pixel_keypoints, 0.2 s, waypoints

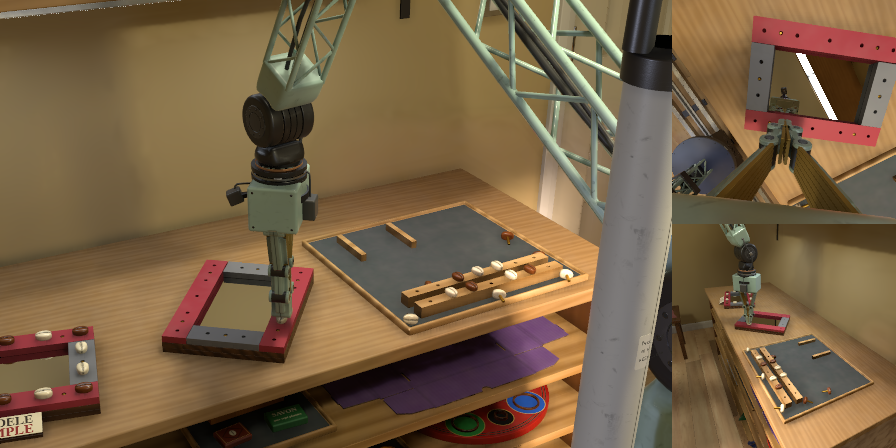R -93 137 1647, -1 90 43, 15 -43 89, 0. Camera 1681, 1 -90 -43

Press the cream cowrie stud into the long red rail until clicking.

R459509504460609500461595509
